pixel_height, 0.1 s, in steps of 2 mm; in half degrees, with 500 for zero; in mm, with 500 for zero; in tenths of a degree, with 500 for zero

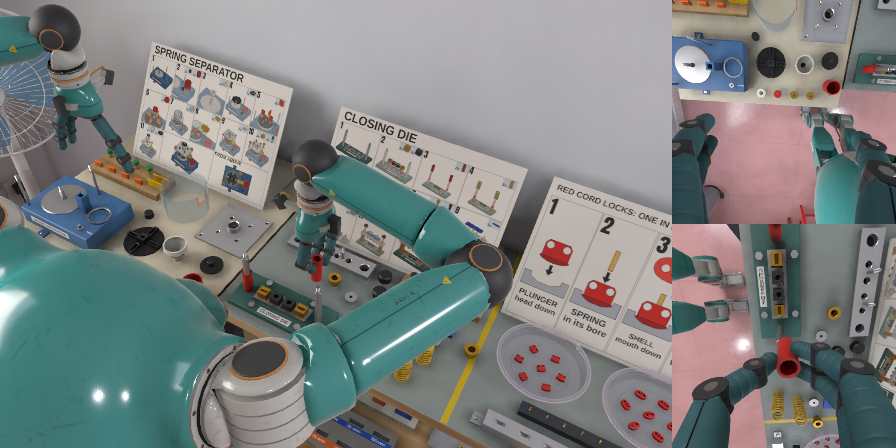R -17 807 721, 0 100 2, 49 -2 87, 11, tips 0 -13 146, 12 14 147, -12 15 147. L -416 666 851, 0 100 0, 87 0 -49, 126, tips 0 75 145, 12 -74 147, -12 -74 147. Base. Camera 1794, 2 70 71, 100 -3 0

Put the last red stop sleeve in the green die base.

R317268490499500500489t500511496i500493498m500490497 L095151564500500500500 B500500500
